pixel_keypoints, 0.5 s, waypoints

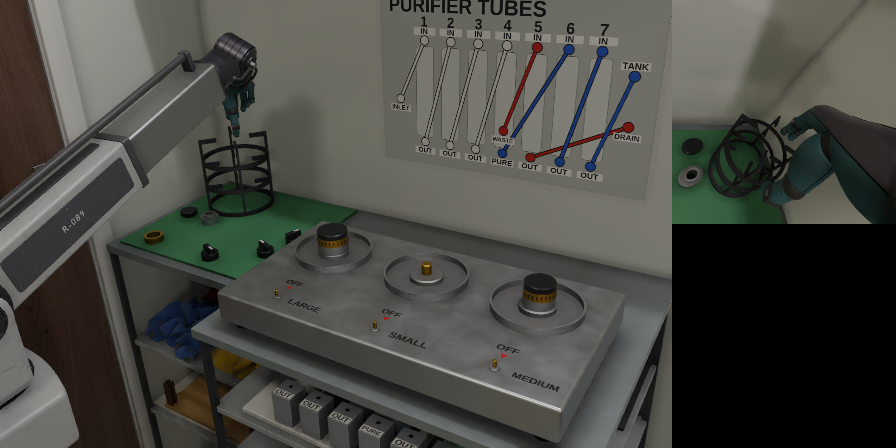R -234 -234 1568, 3 82 57, -21 -55 81, 73, tips 15 3 122, 24 91 123, 7 91 123, -8 31 78, -18 32 70. Base. Camera 706, -7 -90 -44

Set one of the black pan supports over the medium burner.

R390285513400371513394343514t500500500i500499501m500500500r500500500l500501500 B500500500
